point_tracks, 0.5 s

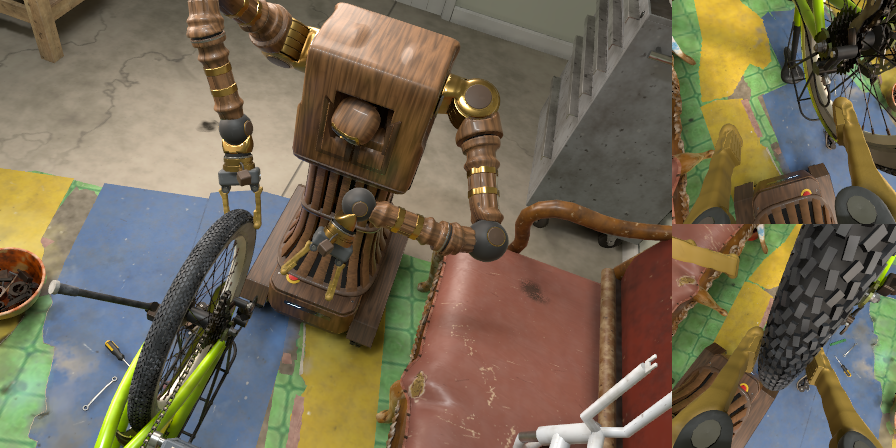R -208 -4 1224, 4 97 25, -100 4 -2, 44. L -63 128 1204, -53 81 25, -85 -51 -14, 100. Camera 1648, 15 -63 -76
0: (238.2, 168.3, 1.194)
1: (256.9, 220.6, 1.225)
2: (228.4, 221.8, 1.224)
10: (335.6, 237.4, 1.174)
11: (283.6, 267.3, 1.196)
12: (329.7, 294.2, 1.212)

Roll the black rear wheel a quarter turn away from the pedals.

0: (245.7, 190.7, 1.322)
1: (254.9, 239.9, 1.340)
2: (232.2, 239.3, 1.328)
10: (335.2, 237.6, 1.174)
11: (283.2, 267.4, 1.196)
12: (329.5, 294.4, 1.212)
